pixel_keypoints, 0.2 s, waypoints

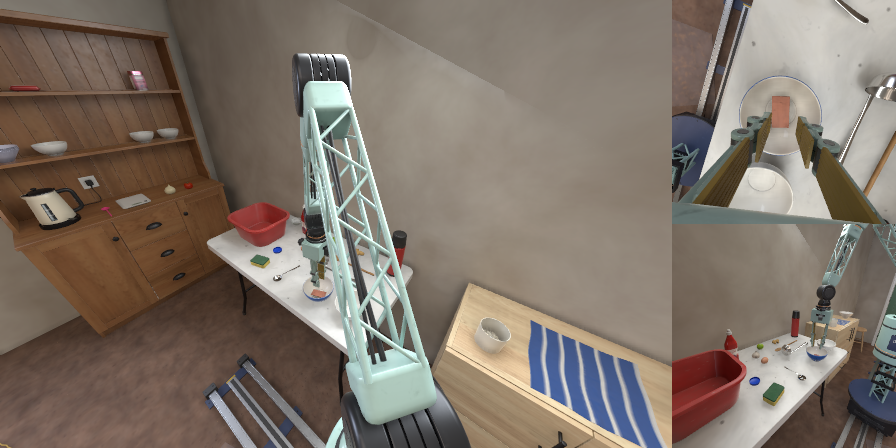R -81 258 1062, 0 84 54, 41 -49 77, 42. Base. Camera 1633, 0 -85 -53

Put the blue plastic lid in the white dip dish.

R485535493484567508487563478 B500500500
